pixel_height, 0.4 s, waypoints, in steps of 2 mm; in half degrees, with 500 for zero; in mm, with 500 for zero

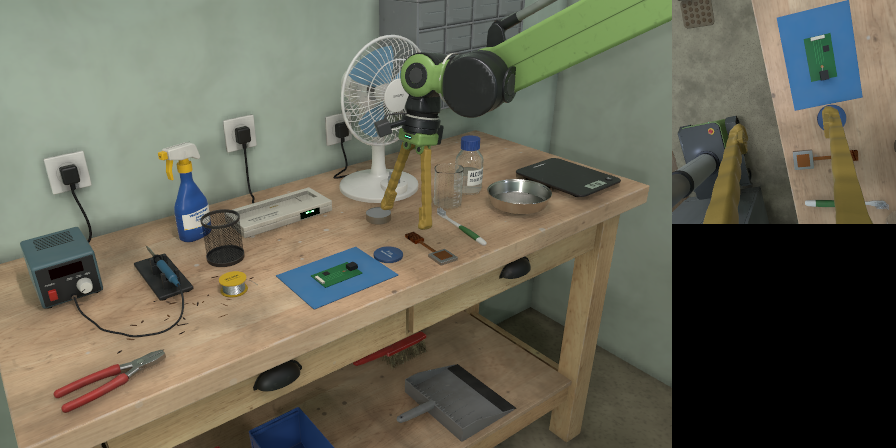R 109 493 1025, -16 98 -12, -55 1 83, 96. Camera 1517, -2 44 90, 100 4 0

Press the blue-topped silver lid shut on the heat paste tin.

R389228474498500505500
